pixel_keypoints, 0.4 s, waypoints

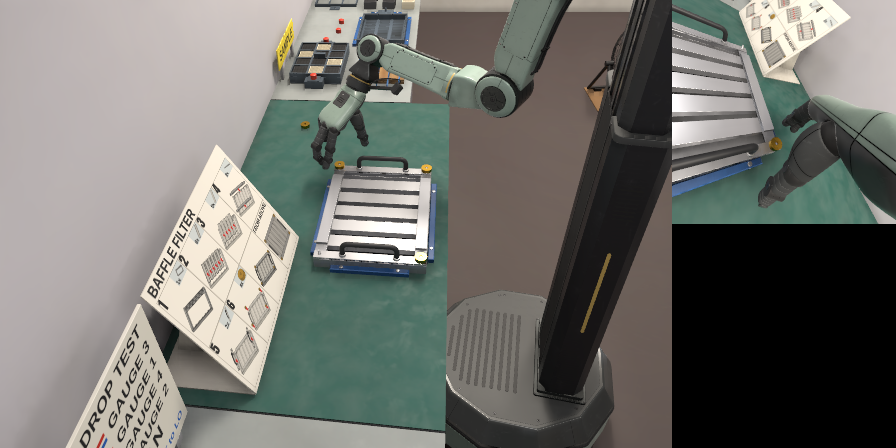R 20 -188 1544, 6 73 68, -80 44 -40, 114, tips 19 -13 148, 30 122 150, 8 119 150, -13 49 80. Base. Camera 976, -6 -74 -67

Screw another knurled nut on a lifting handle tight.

R503332499525378497488406500t500507501i500494500m500493500r500500500 B500500500
